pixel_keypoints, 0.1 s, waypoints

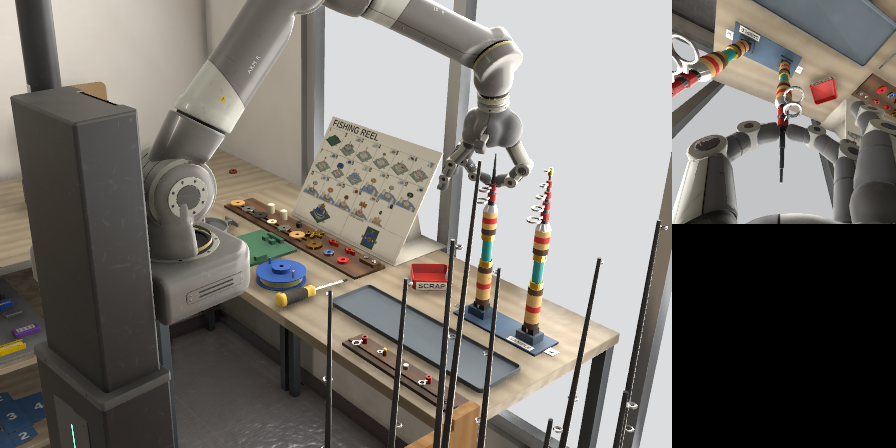R 318 -84 1589, 11 80 59, -88 -19 43, 7, tips 0 -17 158, 30 95 176, 0 13 161, -30 95 176. Base. Camera 856, 1 -92 -39

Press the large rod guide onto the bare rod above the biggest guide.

R655360500663440499646435501t500495500i500500500m500506500r500500500 B500500500
